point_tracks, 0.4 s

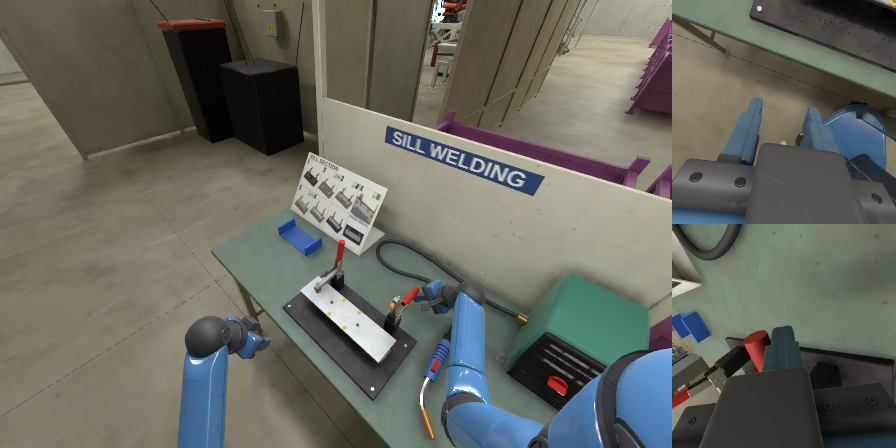R 289 260 929, -38 27 88, 46 89 -8, 0. L -207 301 699, 15 40 91, 83 45 -34, 44. Base. Camera 913, 0 -75 -66
0: (441.7, 295.5, 0.823)
1: (415.3, 293.9, 0.930)
2: (418.1, 299.1, 0.929)
10: (234.5, 336.0, 0.590)
11: (266.0, 343.5, 0.688)
12: (248.5, 329.3, 0.710)
base: (0.000, 0.000, 0.000)

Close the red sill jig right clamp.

0: (446.3, 280.0, 0.786)
1: (415.7, 282.6, 0.885)
2: (418.5, 288.1, 0.883)
10: (274.9, 328.0, 0.612)
11: (304.8, 332.3, 0.709)
12: (287.4, 318.4, 0.734)
base: (0.000, 0.000, -0.001)
